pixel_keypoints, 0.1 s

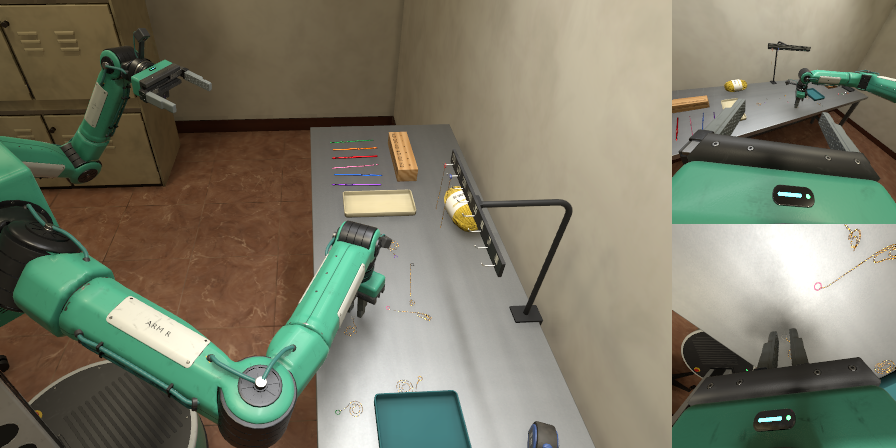R 43 187 1055, 0 74 68, 86 35 -38, 17. L -339 -296 1099, 86 45 -24, -49 59 -65, 110. Camera 865, 0 -75 -66

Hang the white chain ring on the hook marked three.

R520576507511623506526634506 L314279500333326500372291500
